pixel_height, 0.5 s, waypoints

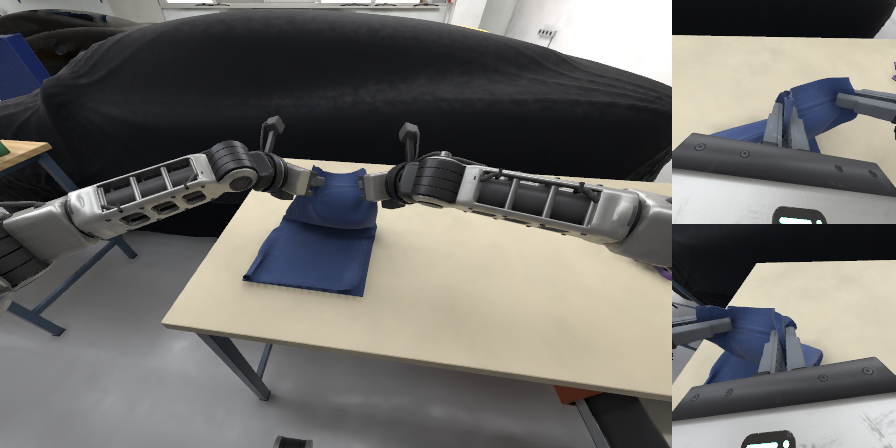R 69 295 446, -36 52 77, 92 7 38, 8. L -44 295 461, 55 53 65, 79 -7 -61, 7. Base. Head 6 43. Camera 667, 0 68 73, 100 0 0

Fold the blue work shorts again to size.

R363218338500500500499 L310213339500500500499 B500500500
